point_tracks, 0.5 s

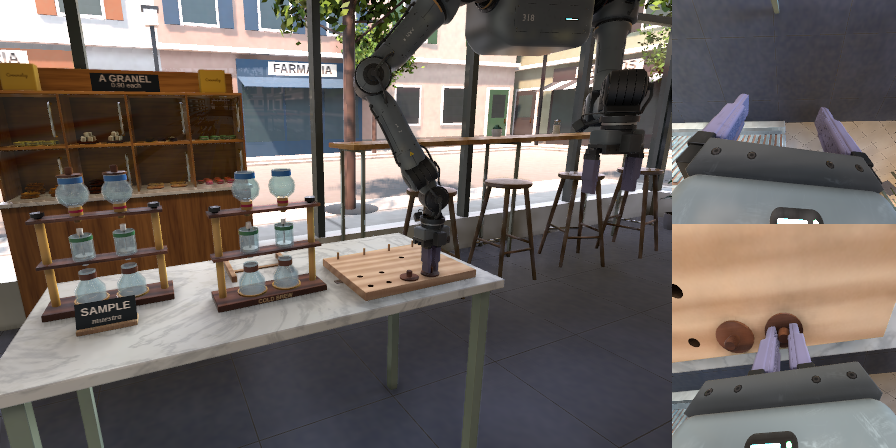R 276 126 1153, 2 97 25, 90 -12 42, 17. L 604 -83 872, 2 97 25, 98 -7 20, 94. Base. Camera 1181, -2 -97 -25
0: (431.1, 226.4, 1.123)
1: (424.1, 267.0, 1.145)
2: (434.2, 264.8, 1.161)
10: (616.7, 130.0, 0.842)
11: (629.4, 184.4, 0.883)
12: (586.0, 187.0, 0.861)
base: (0.000, 0.000, 0.000)

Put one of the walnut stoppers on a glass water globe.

0: (431.3, 218.2, 1.117)
1: (425.4, 259.0, 1.141)
2: (433.4, 257.4, 1.153)
10: (616.7, 130.1, 0.842)
11: (629.3, 184.5, 0.883)
12: (586.0, 187.0, 0.861)
